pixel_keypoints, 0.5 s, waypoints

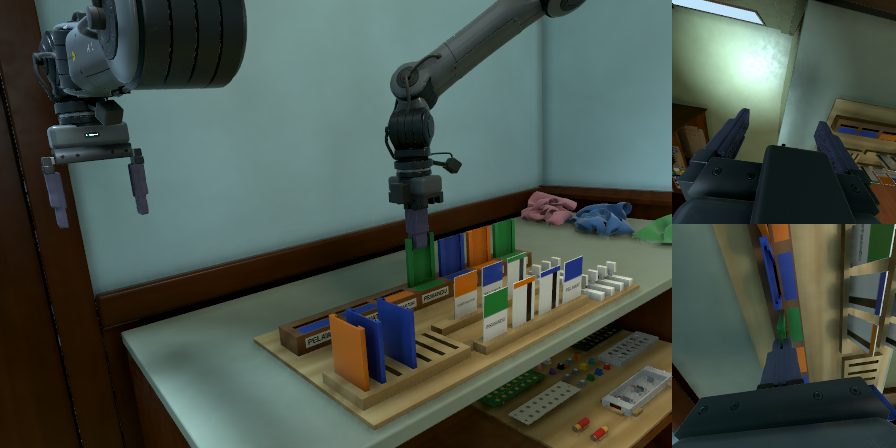R 154 31 908, 9 98 20, 56 11 -82, 1. L -331 -17 687, 9 98 20, 82 -19 54, 94. Base. Camera 349, -9 -98 -20

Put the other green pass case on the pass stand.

R576444504577536502583539507 L252353500 B500500500
